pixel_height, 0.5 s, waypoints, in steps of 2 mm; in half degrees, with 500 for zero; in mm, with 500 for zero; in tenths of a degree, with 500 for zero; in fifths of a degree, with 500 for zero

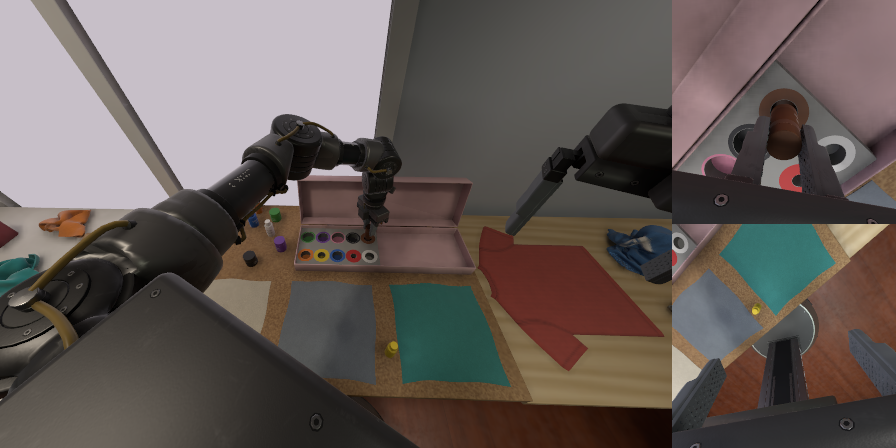R 255 183 143, 0 100 0, 87 0 -50, 110. L 117 586 523, 0 100 0, 48 0 -88, 26. Base. Head 30 47. Camera 1463, 0 73 68, 100 0 0

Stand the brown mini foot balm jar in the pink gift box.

R582243640 L368230432500500501494 B500500500 E500501
